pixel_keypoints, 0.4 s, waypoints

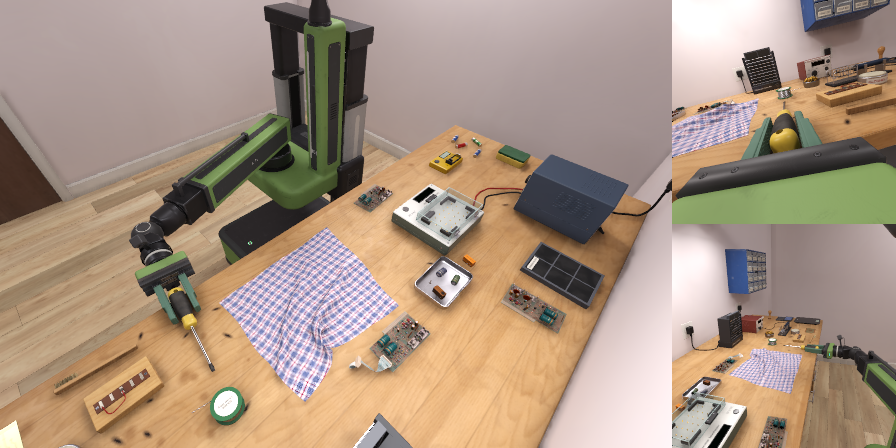R -325 187 698, 61 61 -51, -79 42 -45, 38. Camera 646, 3 -71 -70

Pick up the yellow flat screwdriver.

R329568493358618488337633496
